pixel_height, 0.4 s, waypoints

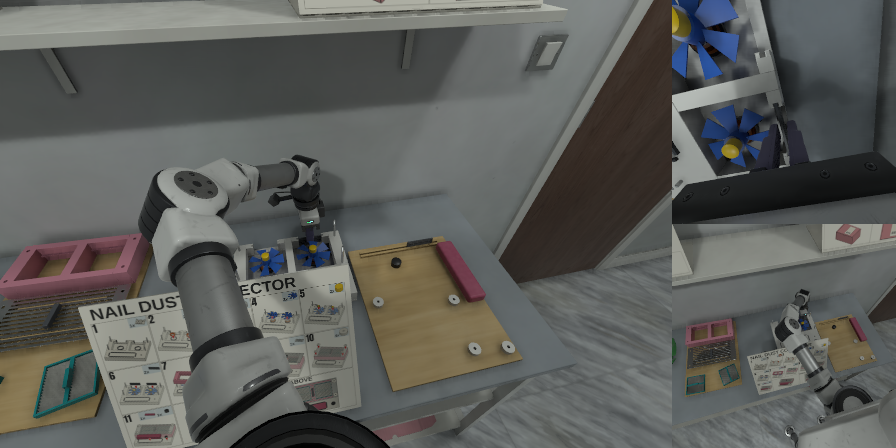R -77 629 602, 0 100 0, -22 0 97, 12. Base. Camera 672, 0 70 72, 100 0 0

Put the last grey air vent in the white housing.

R317218112499500500506 B500500500
